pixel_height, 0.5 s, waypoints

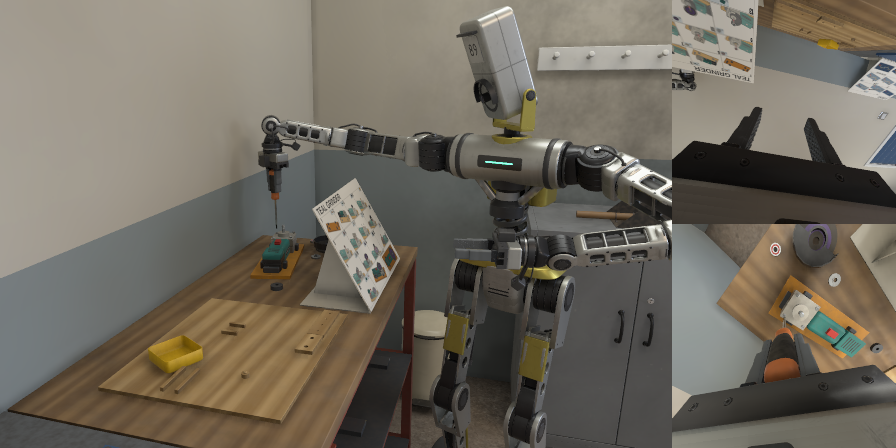R -210 363 1752, 1 100 1, 65 0 -76, 29. L 266 368 1105, -99 0 16, -16 0 -99, 60. Base. Camera 584, 0 27 96, 100 1 0

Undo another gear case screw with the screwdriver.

R274192204500454501471 L459247216 B500500500
